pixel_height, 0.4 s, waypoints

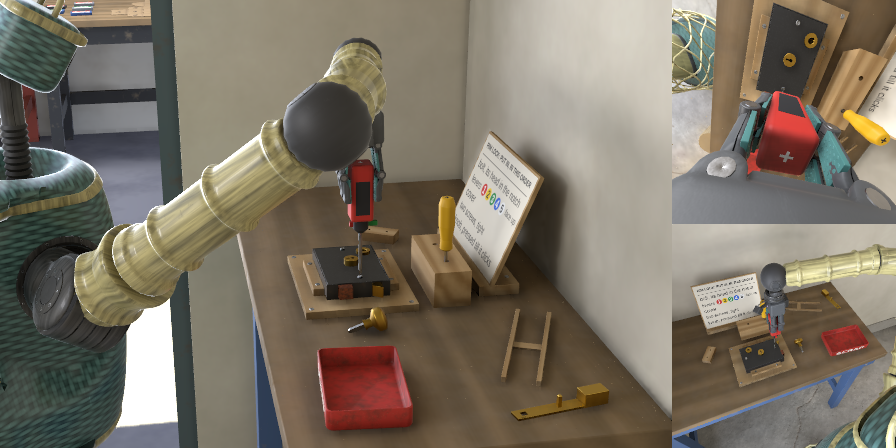R 42 630 1810, 3 100 0, 99 -3 16, 42. Base. Camera 852, 0 36 93, 100 0 0

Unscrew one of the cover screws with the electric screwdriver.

R360192214500500500490 B500500500
